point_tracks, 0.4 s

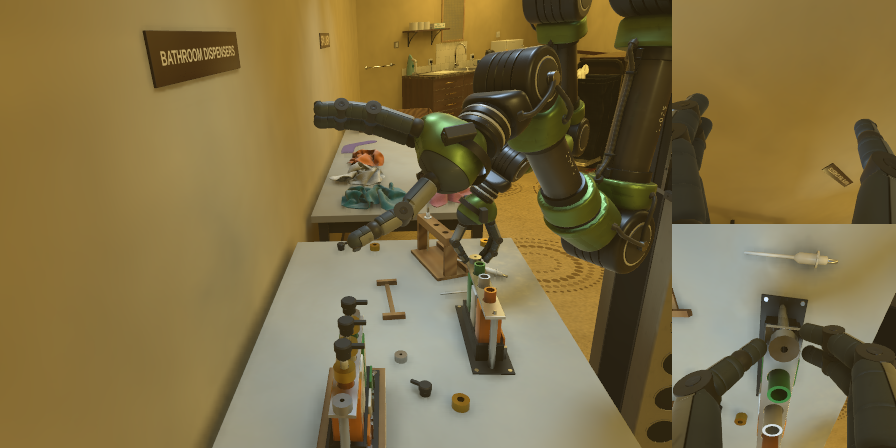R 330 75 1103, 8 92 38, 99 -12 8, 30, tips 0 -24 145, 12 22 146, -12 23 147. L 8 -53 484, -97 21 -12, 24 91 -35, 126, tips 0 75 145, 12 -74 147, -12 -74 147. Base. Camera 653, -7 -93 -37
0: (475.8, 207.3, 1.058)
1: (464.0, 256.0, 1.101)
2: (484.4, 253.3, 1.105)
3: (0.000, -0.024, 0.145)
4: (0.012, 0.022, 0.146)
5: (-0.012, 0.023, 0.147)
10: (451.2, 150.3, 0.499)
11: (360.9, 236.3, 0.459)
12: (326.5, 114.1, 0.510)
13: (0.000, 0.075, 0.145)
14: (0.012, -0.074, 0.147)
15: (-0.012, -0.074, 0.147)
base: (0.000, 0.000, 0.000)

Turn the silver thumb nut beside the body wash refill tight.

0: (476.3, 206.9, 1.058)
1: (467.1, 256.2, 1.097)
2: (481.0, 253.1, 1.107)
3: (0.000, -0.016, 0.144)
4: (0.012, 0.016, 0.145)
5: (-0.012, 0.016, 0.146)
10: (451.4, 150.5, 0.499)
11: (361.1, 236.8, 0.458)
12: (326.5, 114.5, 0.509)
